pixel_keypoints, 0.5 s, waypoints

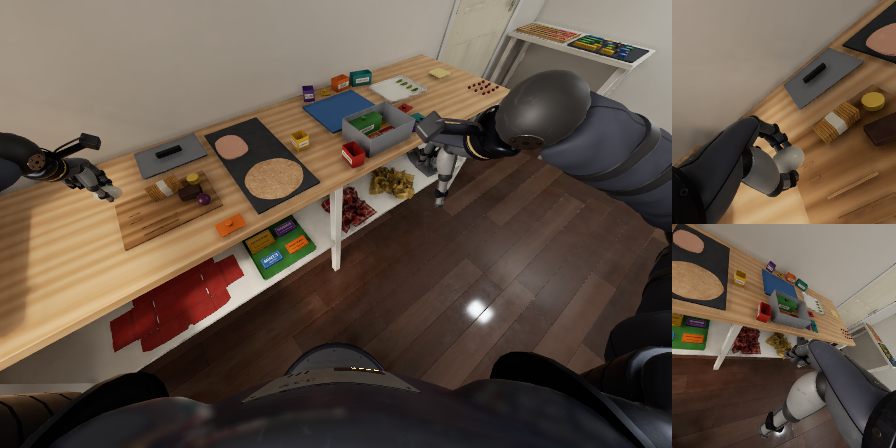R 192 -90 453, 0 57 82, -5 -82 57, 96, tips 15 -12 123, 21 106 124, 4 106 125, -13 107 122, -28 104 102. L -620 -87 606, 0 57 82, 59 66 -46, 32, tips 15 -22 124, 24 -68 125, 6 -69 125, -10 -41 59, -22 -40 53. Base. Camera 570, 0 -57 -82

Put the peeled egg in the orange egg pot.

R619349500 L216382459264447471263434460t500495499i500503499m500503499r500500500l500500500 B500500500
